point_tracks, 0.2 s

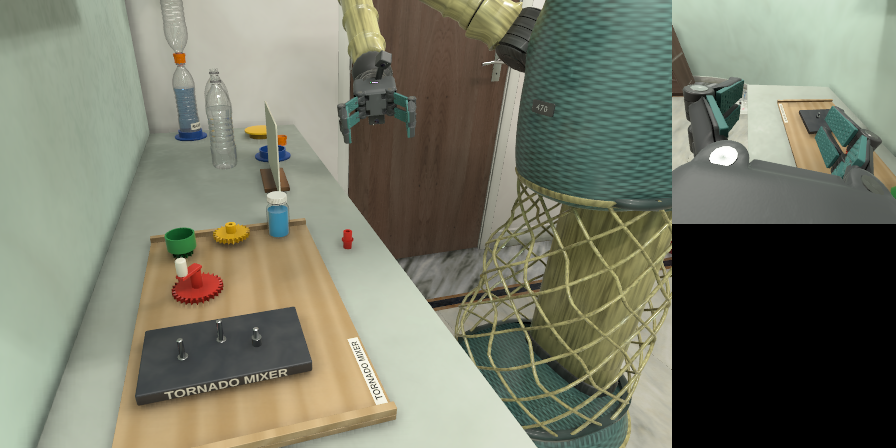R 75 -171 777, -1 67 -75, -99 8 9, 100. Camera 478, 0 -89 -45
0: (373.9, 94.9, 0.866)
1: (412.0, 122.2, 0.771)
2: (343.5, 129.0, 0.782)

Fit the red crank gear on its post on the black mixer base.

0: (357.6, 103.5, 0.851)
1: (385.8, 138.4, 0.757)
2: (317.7, 142.5, 0.781)
